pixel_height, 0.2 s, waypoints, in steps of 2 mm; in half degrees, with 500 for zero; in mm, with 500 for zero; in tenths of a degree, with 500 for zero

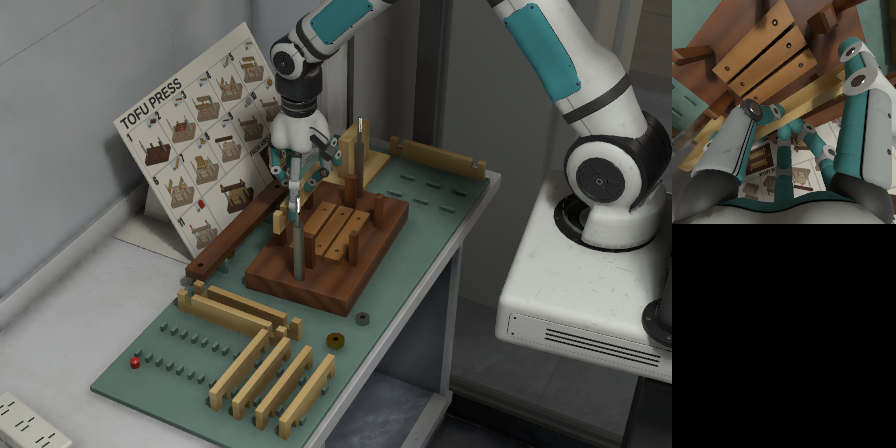R -58 1045 1473, 0 100 0, -92 0 40, 7, tips 0 -13 146, 89 -29 145, 6 9 146, -6 9 146, -89 -29 145. Base. Camera 1960, 0 61 79, 100 0 0

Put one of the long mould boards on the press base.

R301198440500500501497t500524483i500500500m491482487r509481486l500500500 B500499500
